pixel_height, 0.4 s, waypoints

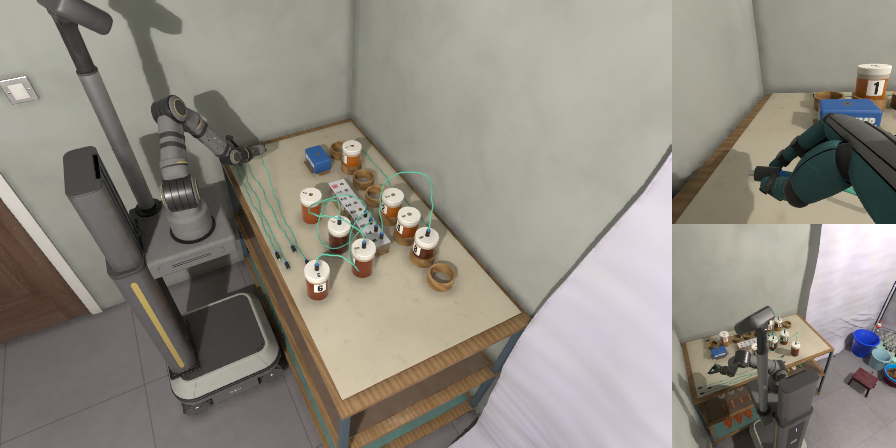R -324 1100 1461, -13 63 76, 97 -9 24, 3, tips 14 27 105, 16 48 107, 5 38 52. Base. Camera 1187, 0 73 68, 100 0 0

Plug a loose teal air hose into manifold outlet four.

R271130177471505484497t501515495i501485494m500500500 B500500500
